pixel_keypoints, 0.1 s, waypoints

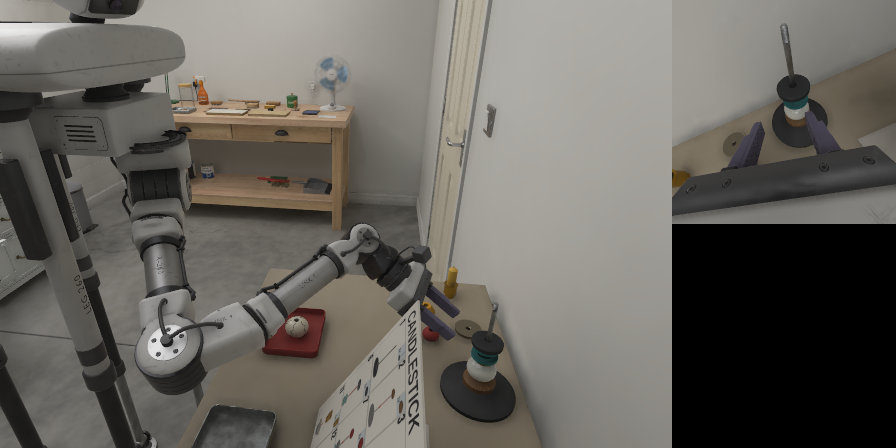R 213 183 736, 76 65 -3, -38 40 -83, 57. Base. Camera 617, 0 -90 -44

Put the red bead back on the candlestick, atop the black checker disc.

R559580543608626535602659545 B499500500
